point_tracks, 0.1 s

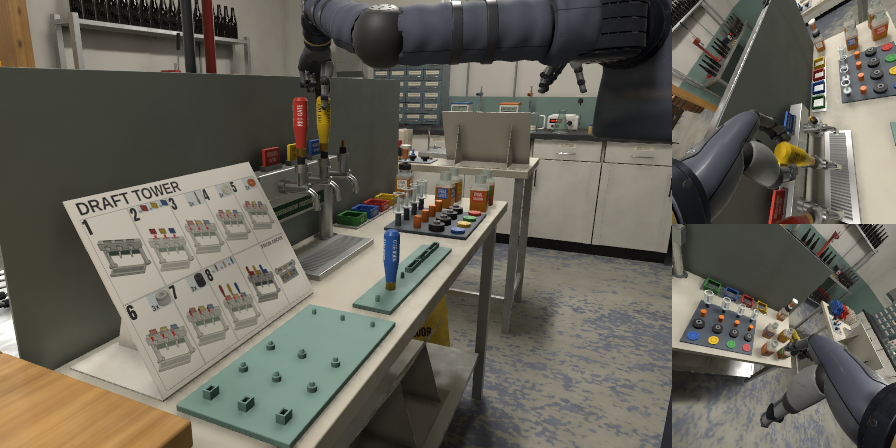R 632 -378 1420, 0 97 26, -65 -19 73, 96, tips 15 -12 123, 21 106 124, 4 106 125, -13 107 122, -28 104 102. L -29 -280 1183, 1 97 23, 10 23 -97, 37, tips 15 -21 124, 24 -72 125, 6 -73 126, -10 -40 59, -22 -40 54. Base. Camera 1233, 0 -97 -26
0: (565.9, 42.3, 1.389)
1: (581.9, 87.7, 1.378)
2: (541.3, 87.7, 1.463)
3: (0.015, -0.012, 0.123)
4: (0.021, 0.106, 0.124)
5: (0.004, 0.106, 0.125)
6: (-0.013, 0.107, 0.122)
7: (-0.028, 0.104, 0.102)
10: (321.8, 48.3, 1.155)
11: (323.5, 102.6, 1.155)
12: (321.7, 102.6, 1.211)
13: (0.015, -0.021, 0.124)
14: (0.024, -0.072, 0.125)
15: (0.006, -0.073, 0.126)
16: (-0.010, -0.040, 0.059)
17: (-0.022, -0.040, 0.054)
base: (0.000, 0.000, 0.000)

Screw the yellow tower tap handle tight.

0: (565.9, 42.7, 1.390)
1: (581.9, 88.1, 1.379)
2: (541.4, 88.1, 1.464)
10: (321.5, 48.1, 1.155)
11: (329.4, 102.2, 1.159)
12: (316.8, 102.4, 1.208)
13: (0.015, -0.019, 0.124)
16: (-0.010, -0.040, 0.062)
17: (-0.022, -0.040, 0.057)
base: (0.000, 0.000, 0.001)
